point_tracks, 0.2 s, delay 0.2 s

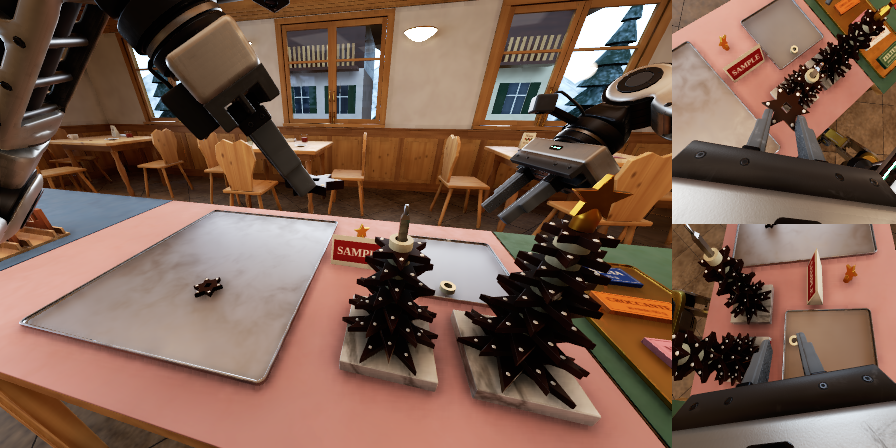R 269 -24 368, -64 68 34, 0 -45 90, 35. L -44 -51 240, 49 65 59, 43 41 -81, 32. Base. Camera 1132, 0 -89 -45
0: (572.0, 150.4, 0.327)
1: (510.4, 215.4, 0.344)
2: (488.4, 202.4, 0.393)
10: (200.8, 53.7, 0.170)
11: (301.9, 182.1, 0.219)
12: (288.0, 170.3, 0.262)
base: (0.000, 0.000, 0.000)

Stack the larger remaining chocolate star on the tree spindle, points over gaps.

0: (529.3, 199.9, 0.402)
1: (490.5, 256.8, 0.404)
2: (467.9, 241.3, 0.452)
10: (302.1, 49.4, 0.173)
11: (373.5, 175.1, 0.228)
12: (365.1, 170.5, 0.245)
